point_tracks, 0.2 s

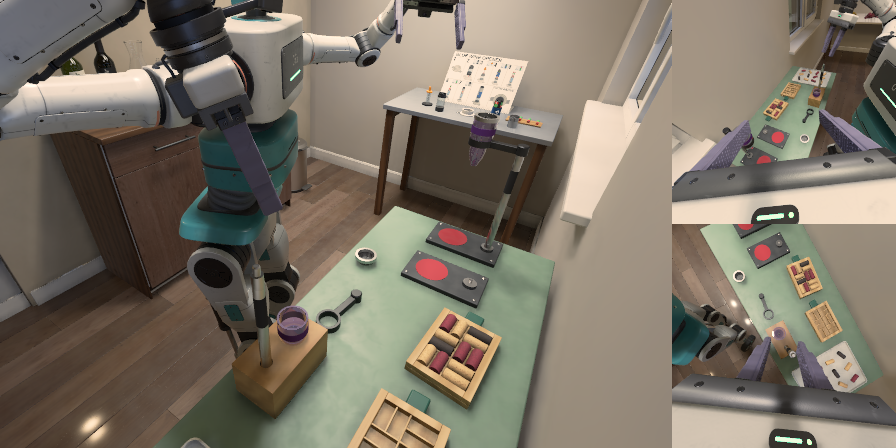R -90 -41 457, 25 75 62, 34 53 -78, 48. L 212 -420 811, -8 93 -37, -100 -10 -2, 128. Base. Camera 1390, 5 -82 -57
0: (222.9, 101.2, 0.383)
1: (259.7, 179.4, 0.484)
2: (269.7, 204.2, 0.431)
10: (428.0, 0.5, 0.855)
11: (396.2, 34.1, 0.810)
12: (461.0, 40.8, 0.812)
base: (0.000, 0.000, 0.000)

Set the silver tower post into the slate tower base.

0: (233.7, 123.4, 0.384)
1: (253.5, 201.0, 0.482)
2: (266.0, 228.1, 0.431)
10: (428.1, 0.3, 0.855)
11: (396.3, 33.9, 0.809)
12: (461.1, 40.7, 0.812)
